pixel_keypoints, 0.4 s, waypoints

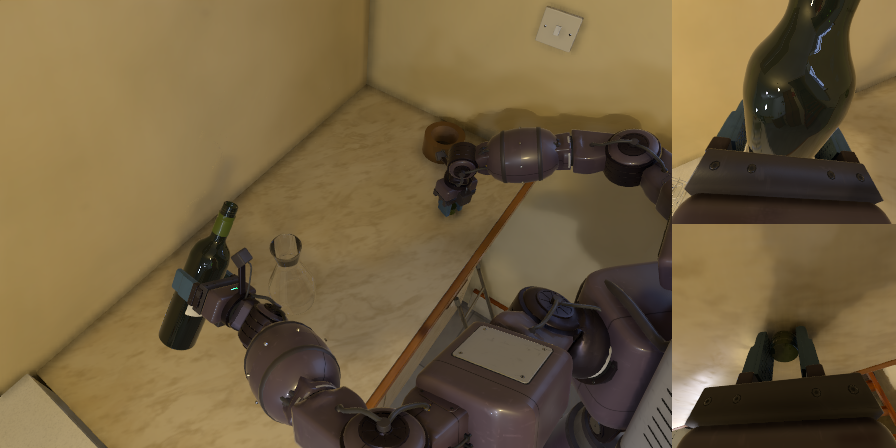R 305 -47 1338, 1 60 80, 89 -38 27, 30. L -255 98 928, -77 -46 44, 53 -7 85, 72. Camera 1063, -1 -60 -80

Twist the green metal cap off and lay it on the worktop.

R621429503610475505616472499 L407669494382607493347617503
